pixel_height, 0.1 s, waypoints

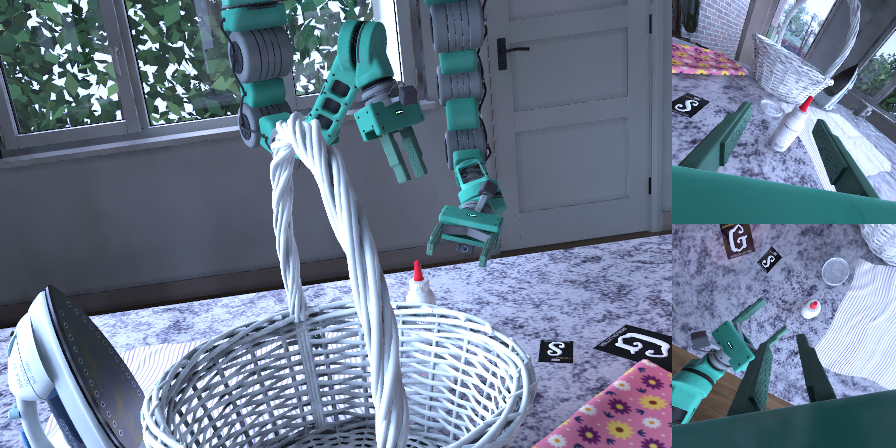R 97 283 1130, 25 93 -26, -75 1 -66, 32. L 155 417 1108, -38 9 -92, -91 -23 35, 80. Base. Camera 540, -4 29 96, 99 13 0

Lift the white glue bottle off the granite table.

R418177257498497499500 L449261110501515485500 B500500500
